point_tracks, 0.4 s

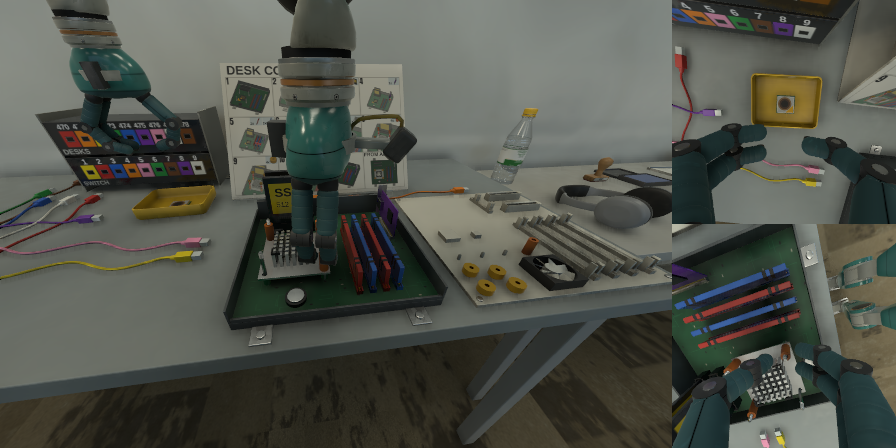R -14 21 269, 0 83 56, -13 55 -82, 23, tips 0 -21 145, 12 20 146, -12 20 146. L -337 -130 402, -3 79 61, 98 -10 17, 33, tips 0 26 130, 12 -24 131, -12 -25 131. Base. Head -8 33. Camera 235, 0 -84 -54
0: (318.9, 135.3, 0.202)
1: (325.9, 229.8, 0.287)
2: (319.8, 252.0, 0.251)
3: (0.000, -0.021, 0.145)
4: (0.012, 0.020, 0.146)
5: (-0.012, 0.020, 0.146)
10: (107.6, 69.6, 0.329)
11: (164.0, 149.7, 0.407)
12: (130.6, 151.1, 0.398)
13: (0.000, 0.026, 0.130)
14: (0.012, -0.024, 0.131)
15: (-0.012, -0.025, 0.131)
base: (0.000, 0.000, 0.000)
head: (-0.141, 0.575)

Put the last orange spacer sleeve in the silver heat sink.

0: (372.0, 93.8, 0.192)
1: (366.3, 206.8, 0.272)
2: (358.8, 221.9, 0.244)
3: (0.000, -0.015, 0.144)
4: (0.012, 0.015, 0.145)
5: (-0.012, 0.015, 0.145)
10: (107.7, 69.5, 0.329)
11: (163.9, 149.7, 0.407)
12: (130.5, 151.0, 0.397)
15: (-0.012, -0.024, 0.131)
